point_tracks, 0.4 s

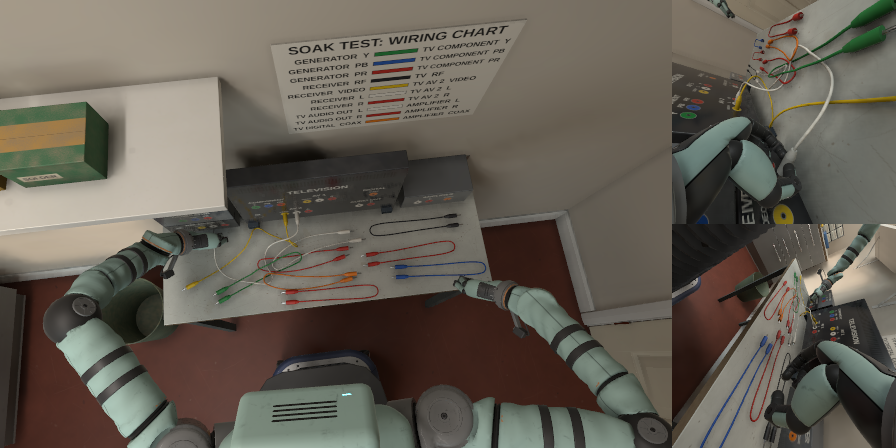R 331 144 1097, 7 -13 99, -98 -17 5, 8, tips 14 25 91, 15 54 92, 5 37 62. L -335 40 1229, -3 -11 99, -99 10 -2, 2, tips 15 -29 91, 16 -49 92, 5 -37 53. Base. Camera 1218, 0 -28 -96
0: (481.3, 295.6, 0.978)
1: (474.7, 282.3, 1.096)
2: (463.3, 280.2, 1.098)
3: (0.014, 0.025, 0.091)
4: (0.015, 0.054, 0.092)
5: (0.005, 0.037, 0.062)
10: (202.6, 244.3, 1.109)
11: (210.0, 238.0, 1.228)
12: (217.9, 237.2, 1.229)
13: (0.015, -0.029, 0.091)
14: (0.016, -0.049, 0.092)
15: (0.005, -0.037, 0.053)
base: (0.000, 0.000, 0.000)

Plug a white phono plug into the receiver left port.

0: (481.3, 295.7, 0.978)
1: (474.7, 282.4, 1.096)
2: (463.3, 280.3, 1.097)
3: (0.015, 0.025, 0.091)
10: (202.6, 241.5, 1.110)
11: (210.1, 235.8, 1.229)
12: (217.4, 235.2, 1.230)
13: (0.015, -0.033, 0.089)
14: (0.016, -0.044, 0.089)
15: (0.005, -0.037, 0.054)
